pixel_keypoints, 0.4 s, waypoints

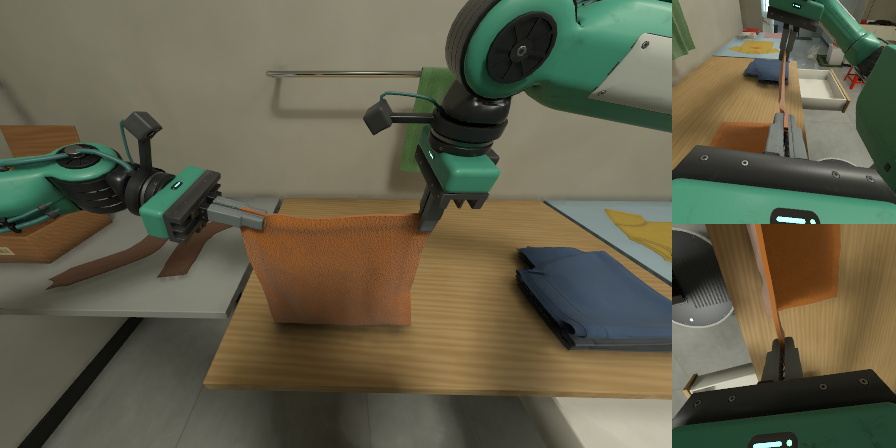R 134 -5 334, 0 70 72, 1 -72 70, 3. L -117 -8 331, 96 25 16, -5 66 -75, 3. Base. Head 0 34. Camera 1269, 0 -82 -57

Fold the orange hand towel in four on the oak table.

R599411682581520609576504617 L353471605426515613431499619 B500500500 E500500
